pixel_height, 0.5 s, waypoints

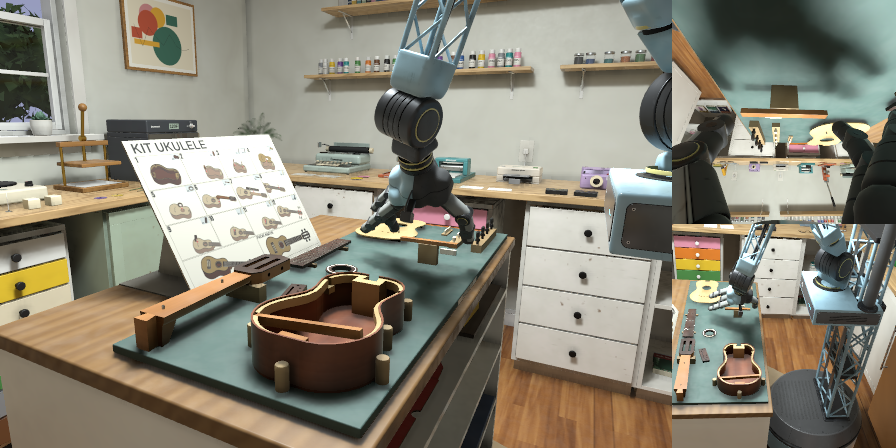R 189 218 927, 26 79 55, -88 -3 47, 129, tips 0 -77 176, 30 125 157, 0 75 178, -30 125 157. Base. Camera 307, 0 22 98, 100 -1 0

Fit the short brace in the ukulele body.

R428238067501497500501t500500500i500500500m500500500r500500500 B500500500
